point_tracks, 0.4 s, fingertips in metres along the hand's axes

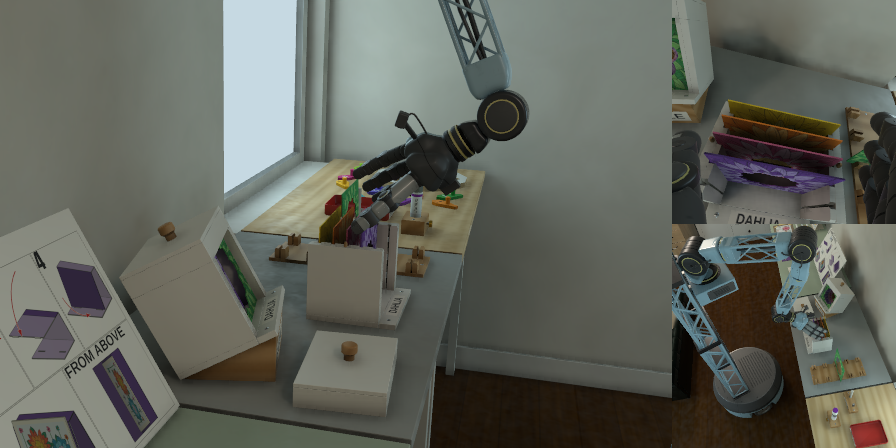R 56 -39 1371, -79 51 34, 13 -40 91, 152, tips 0 -95 175, 30 92 177, 0 92 177, -30 93 177. Camera 533, 4 -96 -27
0: (423.2, 164.9, 1.331)
1: (361.9, 220.5, 1.293)
2: (370.8, 183.8, 1.449)
3 thumb: (0.000, -0.095, 0.175)
4 index: (0.030, 0.092, 0.177)
5 middle: (0.000, 0.092, 0.177)
6 ring: (-0.030, 0.093, 0.177)

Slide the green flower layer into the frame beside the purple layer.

0: (415.2, 145.1, 1.406)
1: (357.6, 197.7, 1.368)
2: (366.5, 165.6, 1.524)
5 middle: (0.000, 0.093, 0.177)
